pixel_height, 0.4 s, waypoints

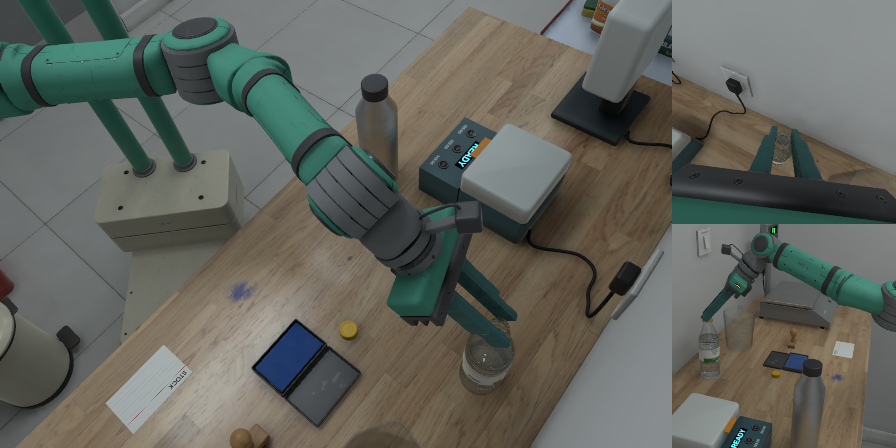R 132 645 244, 60 77 -24, -38 1 -93, 25. Camera 862, -9 84 53, 99 11 0

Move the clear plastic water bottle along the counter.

R487305234500500500495
